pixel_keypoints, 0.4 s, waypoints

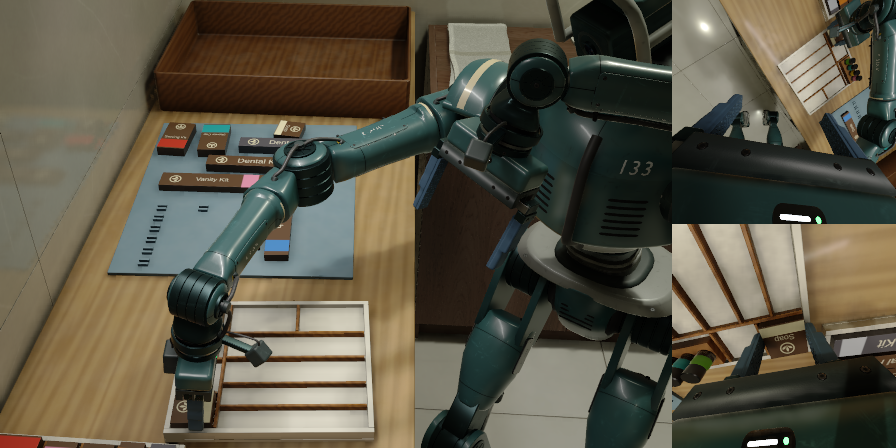R -194 254 1155, -10 78 62, 1 62 -78, 57. L 147 5 971, -31 78 54, -66 -59 47, 110. Base. Camera 956, 0 -78 -62

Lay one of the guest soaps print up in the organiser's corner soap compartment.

R362679501367729506359806495 L664379500 B500500500
